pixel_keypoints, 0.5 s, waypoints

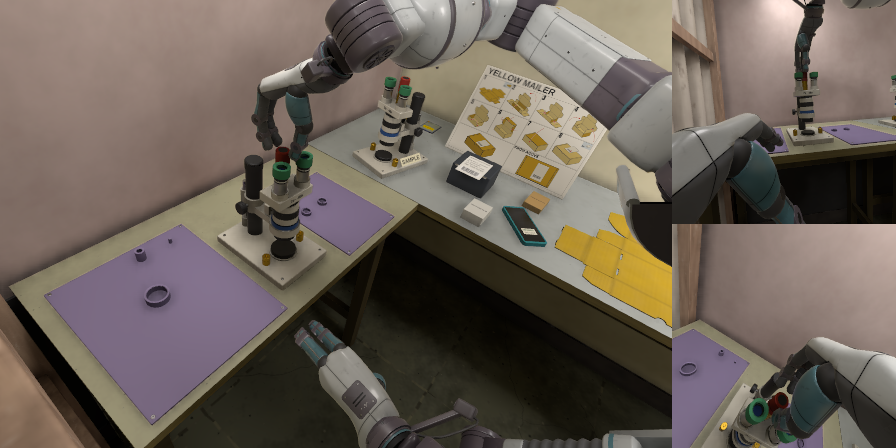R -96 -145 690, -14 74 65, -77 -50 40, 34, tips 20 30 153, 34 84 155, 9 85 154. L 9 235 660, -15 10 98, 71 70 4, 119, tips 21 14 152, 30 -130 154, 6 -130 154. Base. Camera 636, 13 -75 -65

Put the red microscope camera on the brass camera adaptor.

R450263478459375479435356483t501497500i499503500m500504500 L517732498532741498476660499t500500500i500500500m500500500 B500500500
